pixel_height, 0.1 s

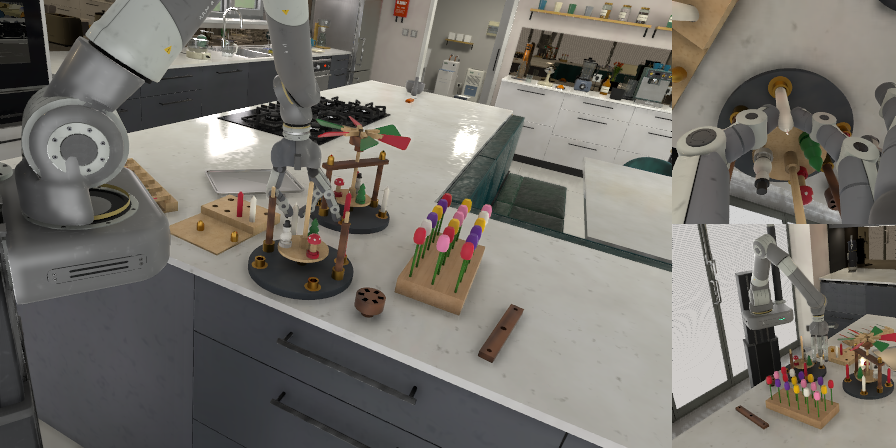R -33 460 1027, 8 100 1, 99 -9 13, 7, tips 0 -16 175, 30 95 177, 0 15 177, -30 95 176. Base. Camera 569, 6 43 90, 99 -14 0

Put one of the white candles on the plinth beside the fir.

R294210102500500500493t500527485i500500500m500458474r500500500 B500500500
